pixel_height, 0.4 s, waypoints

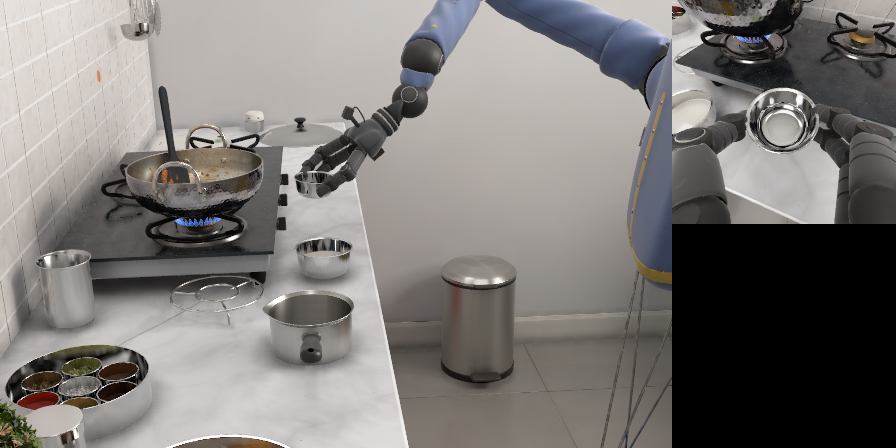R -58 534 1855, -77 58 -26, -32 0 95, 72, tips 0 -51 177, 15 45 178, -15 42 178. Base. Camera 658, -1 32 95, 100 4 0

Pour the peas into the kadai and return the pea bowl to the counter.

R317207062500500500485t500512499i500489499m500490499 B500500500
